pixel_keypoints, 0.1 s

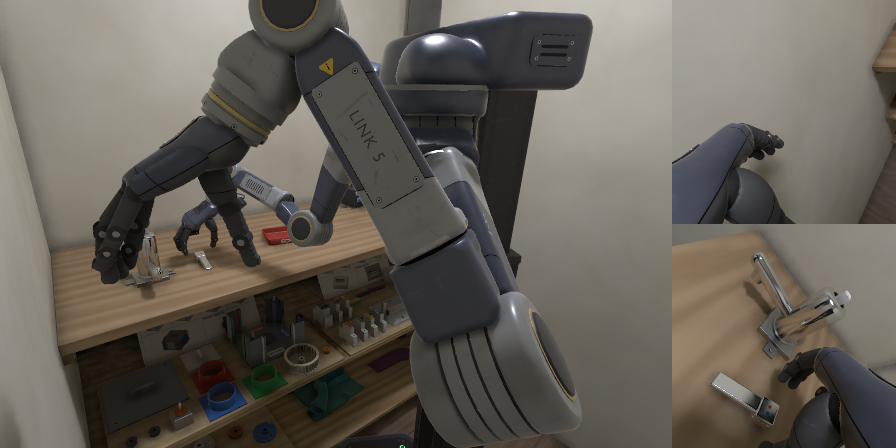R -401 66 1098, -14 86 48, -79 20 -59, 66, tips 15 6 124, 24 87 125, 7 87 125, -10 40 66, -21 39 60. L -143 33 364, -1 94 33, 99 -3 12, 96, tips 15 12 123, 21 -106 124, 4 -106 125, -13 -107 122, -28 -104 102. Base. Camera 480, 1 -94 -33

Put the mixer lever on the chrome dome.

R362482503376530500350540505t500505500i500495500m500496500r500500500l500500500 L336360500 B500500500
